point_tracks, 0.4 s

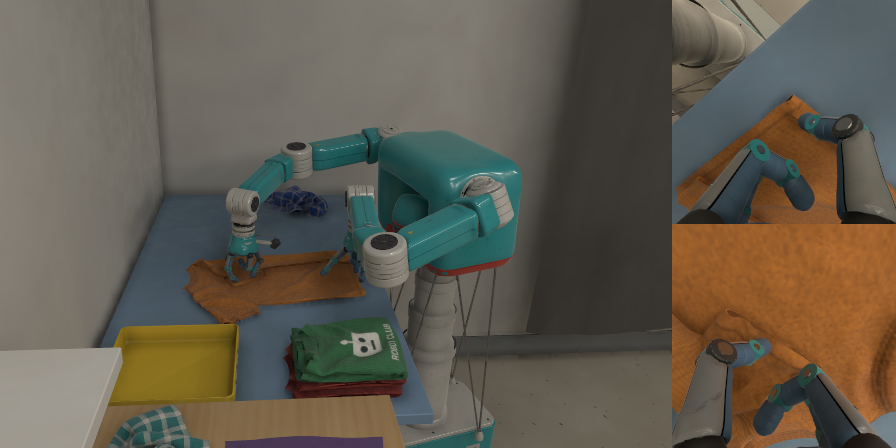R -250 141 1619, -4 93 38, -81 19 -56, 36, tips 0 -25 123, -17 0 79, 0 25 123, -98 0 106. L 61 132 1593, 0 92 38, 24 37 -90, 40, tips 0 27 123, -17 0 79, 0 -26 123, -98 0 106. Base. Camera 786, 4 -92 -38
0: (242.5, 234.4, 1.574)
1: (252.4, 272.5, 1.635)
2: (233.8, 277.4, 1.603)
3: (0.000, -0.025, 0.123)
4: (-0.017, 0.000, 0.079)
5: (0.000, 0.025, 0.123)
6: (-0.098, 0.000, 0.106)
10: (358.5, 231.3, 1.547)
11: (360.9, 277.5, 1.567)
12: (354.8, 267.5, 1.620)
13: (0.000, 0.027, 0.123)
14: (-0.017, 0.000, 0.079)
15: (0.000, -0.026, 0.123)
16: (-0.098, 0.000, 0.106)
base: (0.000, 0.000, 0.000)

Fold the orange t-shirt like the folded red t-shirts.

0: (246.3, 237.6, 1.545)
1: (255.4, 276.3, 1.607)
2: (237.3, 281.7, 1.572)
3: (0.000, -0.026, 0.123)
4: (-0.017, 0.000, 0.080)
5: (0.000, 0.025, 0.124)
10: (358.4, 232.4, 1.549)
11: (360.7, 278.5, 1.568)
12: (354.6, 268.6, 1.621)
